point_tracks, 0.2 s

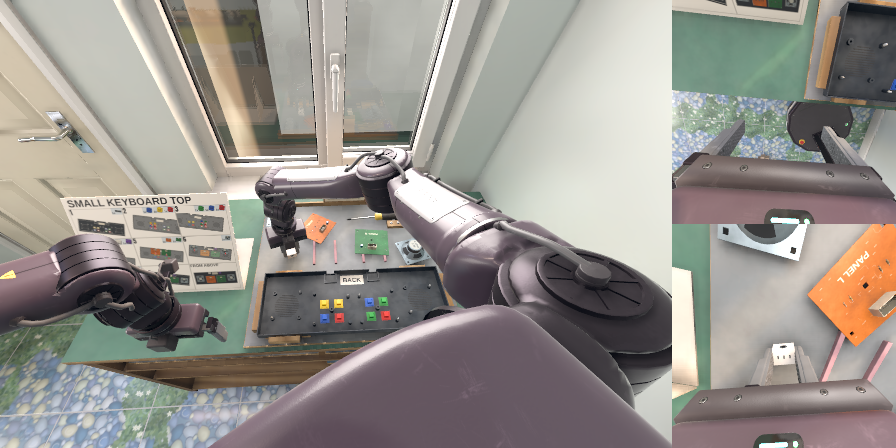R -147 89 824, 0 63 78, 94 -27 21, 29. L -296 235 527, 0 63 78, 100 -4 3, 110. Base. Head -33 51. Camera 733, 0 -63 -78
0: (283.9, 227.7, 0.731)
1: (282.4, 252.6, 0.819)
2: (297.1, 248.2, 0.829)
10: (161.8, 316.5, 0.434)
11: (224.2, 334.4, 0.530)
12: (160.4, 338.0, 0.525)
base: (0.000, 0.000, 0.000)
head: (-0.580, 0.891)

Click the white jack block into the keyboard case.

0: (284.1, 225.0, 0.718)
1: (286.8, 249.3, 0.809)
2: (293.1, 247.4, 0.813)
